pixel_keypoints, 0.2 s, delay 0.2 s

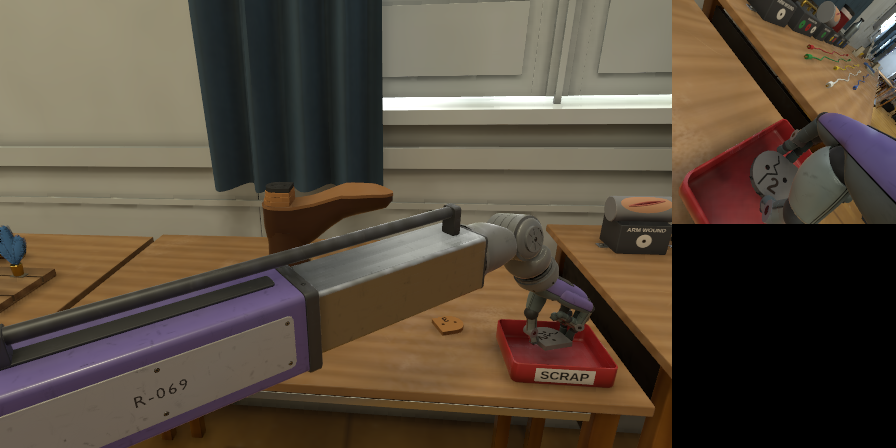R 371 189 773, 2 93 35, 97 -10 21, 50, tips 15 15 122, 23 81 124, 7 79 123, -8 29 64, -17 31 56. Camera 513, -2 -93 -36

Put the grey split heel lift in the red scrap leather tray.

R720595514696689515724681511t499512498i500500500m500488497r500500499l500500501
